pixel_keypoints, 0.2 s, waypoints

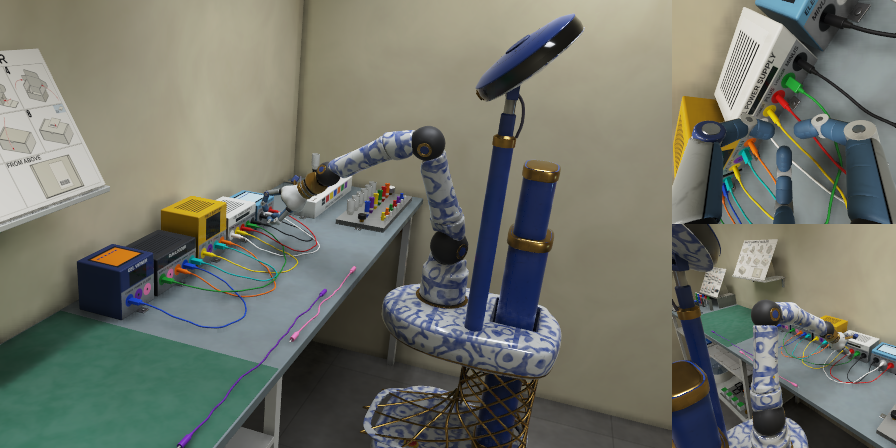R -215 -26 2057, -77 50 41, 57 82 8, 25, tips 0 -20 133, 18 10 133, -18 11 133. Base. Camera 1573, 8 -94 -33

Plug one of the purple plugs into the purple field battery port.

R461456498429479499437493498t500500500i500500500m501499500 B500500500
